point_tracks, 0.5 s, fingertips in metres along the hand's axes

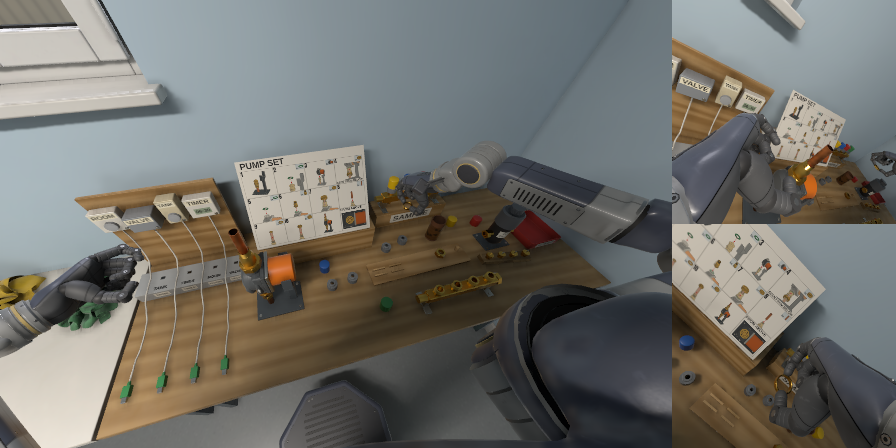R 203 -48 636, 0 65 76, -43 -68 59, 12, tips 17 28 107, 18 65 108, 6 45 64, -10 42 57, -22 41 52. L -375 91 437, 90 -4 43, 33 71 -62, 30, tips 16 -16 107, 16 -78 107, 6 -44 74, -10 -40 66, -22 -39 59. Base. Head -14 49. Camera 790, 0 -66 -75
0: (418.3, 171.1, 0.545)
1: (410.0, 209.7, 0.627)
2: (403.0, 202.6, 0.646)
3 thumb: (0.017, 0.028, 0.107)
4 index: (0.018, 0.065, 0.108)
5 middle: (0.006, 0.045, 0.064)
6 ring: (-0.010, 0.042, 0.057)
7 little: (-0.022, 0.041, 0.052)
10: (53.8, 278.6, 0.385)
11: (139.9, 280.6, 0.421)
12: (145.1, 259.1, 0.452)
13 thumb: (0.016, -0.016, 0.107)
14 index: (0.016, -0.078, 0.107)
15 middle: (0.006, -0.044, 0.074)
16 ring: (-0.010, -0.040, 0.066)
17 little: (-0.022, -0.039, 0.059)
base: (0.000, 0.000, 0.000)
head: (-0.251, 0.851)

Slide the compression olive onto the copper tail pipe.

0: (381.1, 157.4, 0.483)
1: (376.3, 201.0, 0.568)
2: (371.9, 196.3, 0.579)
3 thumb: (0.017, 0.030, 0.105)
4 index: (0.019, 0.061, 0.106)
6 ring: (-0.011, 0.043, 0.057)
7 little: (-0.021, 0.041, 0.052)
10: (53.9, 278.8, 0.385)
11: (140.0, 280.8, 0.421)
12: (145.2, 259.2, 0.452)
17 little: (-0.021, -0.039, 0.059)
